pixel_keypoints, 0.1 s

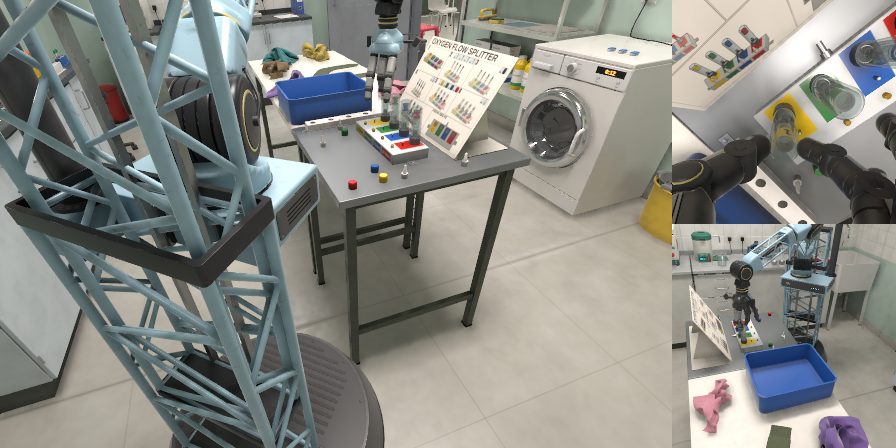R 166 -455 1167, 5 80 60, -38 57 -73, 24, tips 0 -25 175, 30 94 176, 0 23 177, -30 96 176. Base. Camera 1290, -5 -80 -60

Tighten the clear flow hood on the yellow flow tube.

R550235499550292494547296503t500506498i500500500m500490497r500499500 B500500500
